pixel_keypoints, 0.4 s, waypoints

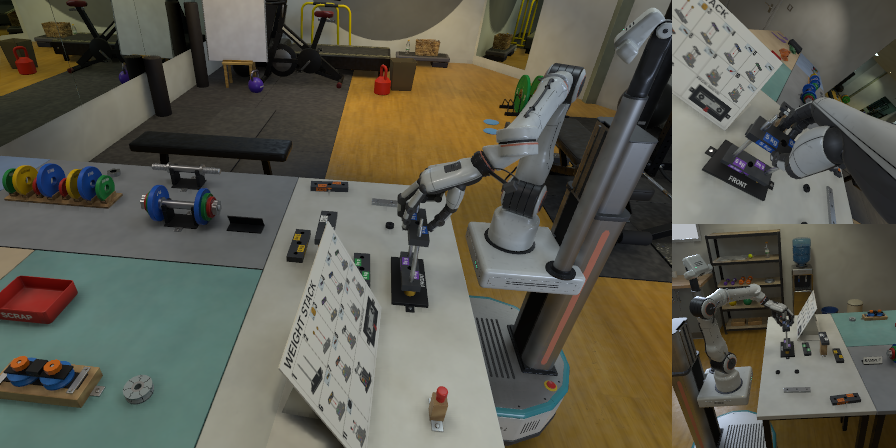R 241 -3 1085, -15 77 63, -98 -20 0, 44, tips 29 57 175, 42 122 181, 8 123 179, -14 53 84, -30 54 77. Base. Camera 807, 3 -83 -56

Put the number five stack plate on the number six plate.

R600485545594538543577532543t501527488i499485500m500486498r500500499l501500501 B500500500
